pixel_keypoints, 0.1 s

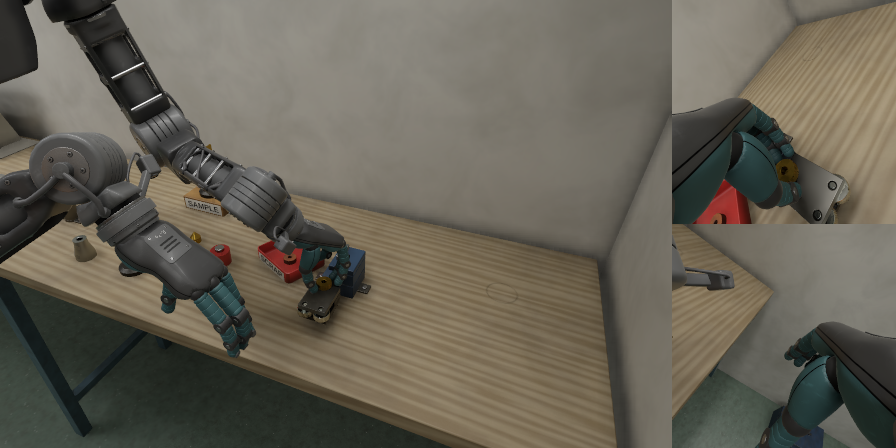R -161 117 540, 1 83 56, 92 22 -34, 96, tips 15 -12 123, 21 106 124, 4 106 125, -13 107 122. L -20 102 775, 2 84 54, -82 32 -47, 30, tips 15 -24 124, 24 -69 126, 6 -70 126, -10 -40 66. Base. Camera 597, -1 -83 -56

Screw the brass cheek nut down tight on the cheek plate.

R351522499 L486499498482594496494574503t500497500i500505500m500504500r500500500 B500500500
